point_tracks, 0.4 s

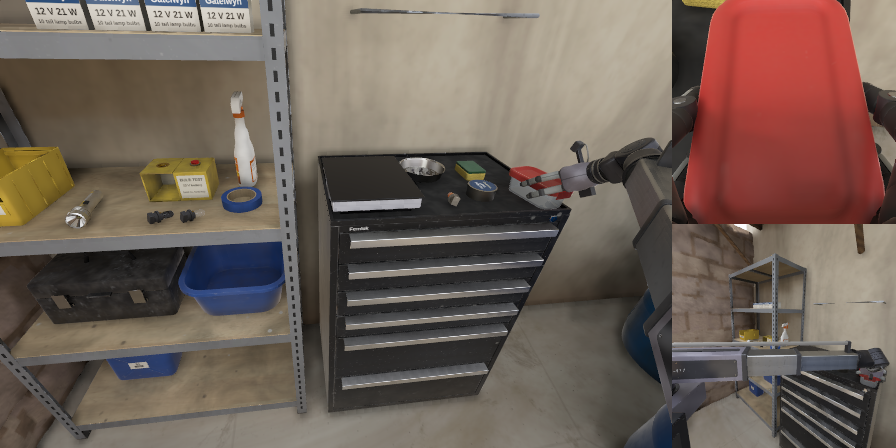R 602 -106 904, -23 13 96, 96 -15 25, 93, tips 18 -56 147, 18 53 147, -18 43 147, -18 -45 147. Camera 436, 2 -84 -55
0: (582.5, 175.1, 0.789)
1: (525.7, 188.8, 0.890)
2: (556.3, 184.3, 0.919)
3: (0.018, -0.056, 0.147)
4: (0.018, 0.053, 0.147)
5: (-0.018, 0.043, 0.147)
6: (-0.018, -0.045, 0.147)

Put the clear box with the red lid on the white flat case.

0: (589.8, 160.8, 0.767)
1: (532.8, 175.9, 0.871)
2: (559.8, 172.3, 0.895)
3: (0.018, -0.045, 0.148)
4: (0.018, 0.034, 0.147)
5: (-0.018, 0.029, 0.146)
6: (-0.018, -0.029, 0.146)
